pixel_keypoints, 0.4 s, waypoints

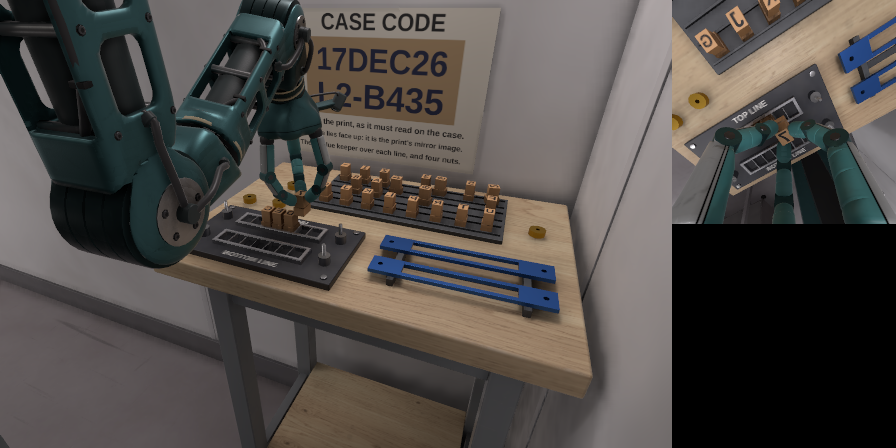R -54 -49 624, 12 89 45, 11 43 -89, 17, tips 0 -17 153, 13 7 152, -16 9 153. Base. Camera 354, -1 -87 -50

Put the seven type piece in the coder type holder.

R453364523465472510466480533t500509496i494498498m510492495 B500500500
